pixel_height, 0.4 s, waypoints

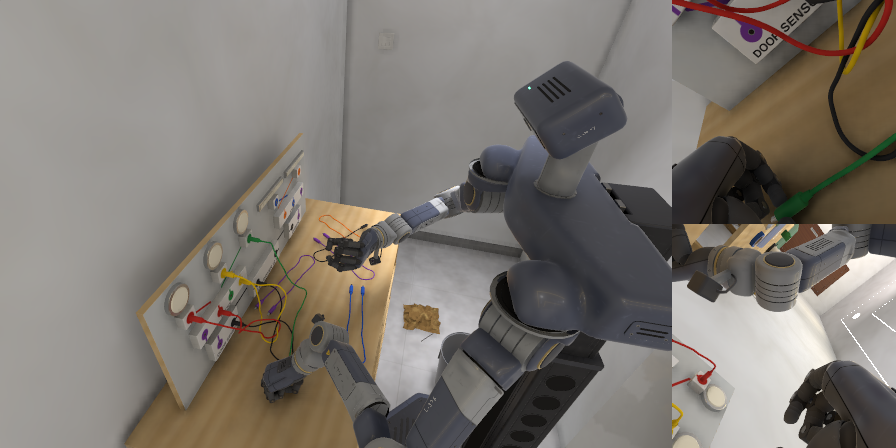R -14 582 673, -98 -19 -8, 8 0 -100, 11, tips 17 29 106, 18 66 108, 6 44 74, -10 40 66, -21 39 60. L -114 881 476, -1 99 -14, 100 1 -1, 2, tips 18 -33 107, 18 -58 108, 6 -44 74, -10 -40 66, -21 -39 59. Base. Camera 878, 1 59 80, 100 -2 0

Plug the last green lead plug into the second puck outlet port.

R324251296500500500501t500500500i499500499m500500500r500500499l500500499 L281392000500500499498t501490494i502508495m500500496r500500496l501500497 B500500500
